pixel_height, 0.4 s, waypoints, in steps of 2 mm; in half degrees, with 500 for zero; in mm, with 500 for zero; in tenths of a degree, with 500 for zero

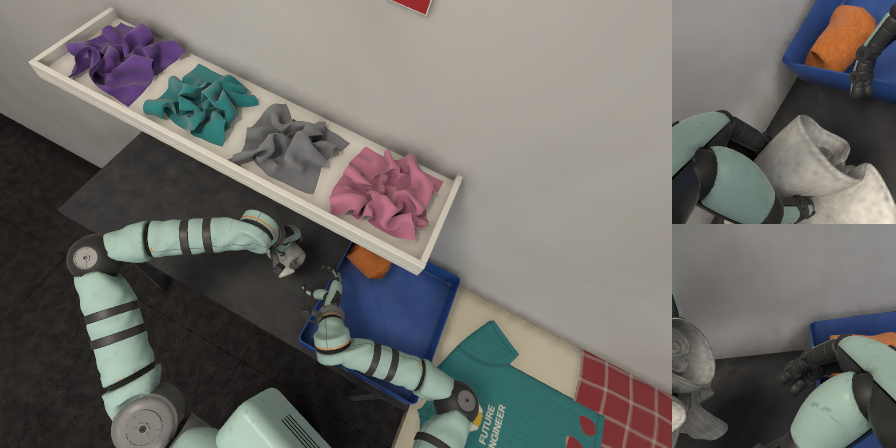R 50 885 291, -57 58 57, 71 0 71, 56, tips 13 5 105, 18 73 105, 3 74 105. L -25 848 352, -10 99 -9, -70 -14 -70, 13, tips 13 -26 105, 18 -51 105, 4 -53 105. Base. Camera 1776, 10 89 45, 99 -12 0

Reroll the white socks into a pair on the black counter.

R302267430497501497497t500501500i500499500m500498500 L286249464500500500487t500494498i500504499m500501500 B500500500
